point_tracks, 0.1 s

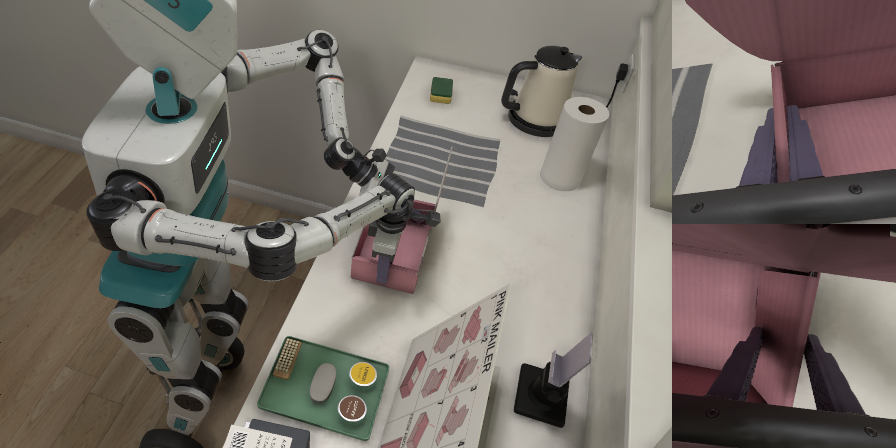R 112 101 1484, -2 63 78, -28 74 -61, 47. L 211 -22 1633, 78 57 25, -28 68 -67, 9. Base. Camera 1179, 4 -69 -72
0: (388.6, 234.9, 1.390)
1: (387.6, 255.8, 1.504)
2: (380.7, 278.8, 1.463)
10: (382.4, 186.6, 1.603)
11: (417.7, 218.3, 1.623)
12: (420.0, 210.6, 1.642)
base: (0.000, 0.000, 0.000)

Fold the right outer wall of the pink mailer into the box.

0: (388.8, 235.2, 1.391)
1: (387.7, 256.3, 1.504)
2: (380.8, 279.2, 1.463)
10: (382.2, 187.6, 1.606)
11: (417.9, 218.2, 1.629)
12: (419.5, 212.4, 1.643)
